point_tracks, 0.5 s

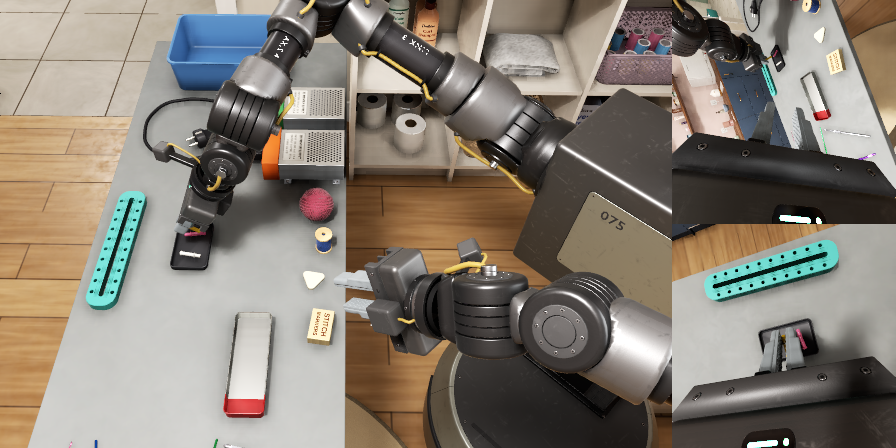R -262 -1 1040, -51 50 70, 6 -79 61, 7. L 18 85 747, -64 -1 77, 34 90 29, 26. Camera 1675, 0 -61 -79
0: (207.4, 184.2, 0.956)
1: (180.2, 228.6, 1.032)
2: (183.6, 216.0, 1.049)
10: (422.5, 302.4, 0.654)
11: (355.7, 307.8, 0.754)
12: (343.4, 275.5, 0.740)

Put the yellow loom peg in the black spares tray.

0: (210.5, 198.0, 0.984)
1: (183.6, 238.8, 1.061)
2: (186.0, 229.7, 1.073)
10: (422.1, 302.3, 0.655)
11: (355.4, 307.8, 0.754)
12: (343.1, 275.5, 0.741)
